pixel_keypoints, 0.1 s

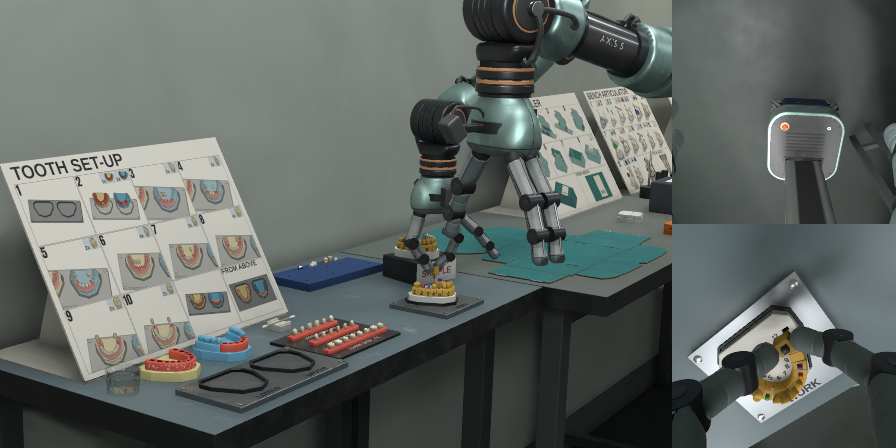R 163 65 1834, -1 98 21, 94 -7 34, 52, tips 0 -12 144, 12 12 144, -12 102 129. L 169 13 1172, -2 98 19, -56 -17 81, 126, tips 0 75 145, 12 -74 147, -12 -74 147. Base. Camera 1293, 2 -98 -19

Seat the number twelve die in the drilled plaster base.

R598461501582570503613565500t500502499i500497499m500500500 L665346500614499500709536500 B500500500
